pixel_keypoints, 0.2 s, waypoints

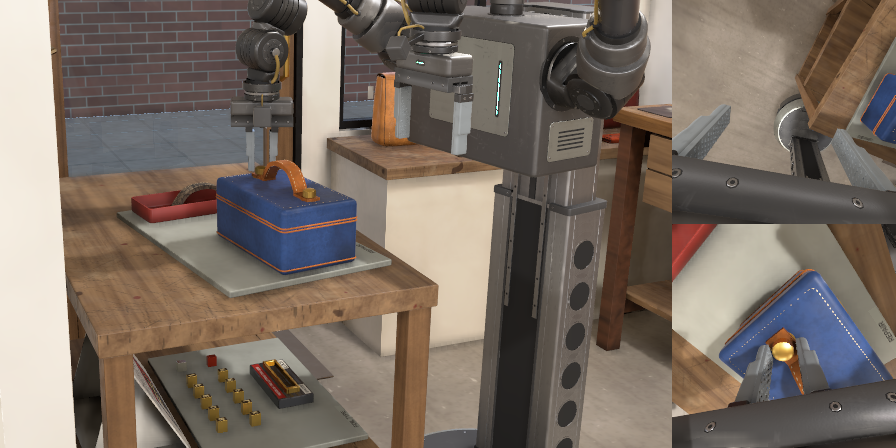R -136 -110 1787, -2 95 30, 100 0 9, 27. L 133 -123 1381, -2 95 30, -59 -26 77, 110. Base. Camera 586, 2 -95 -30

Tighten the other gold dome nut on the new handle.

R426312500418413491433406509 L597241500 B500500500
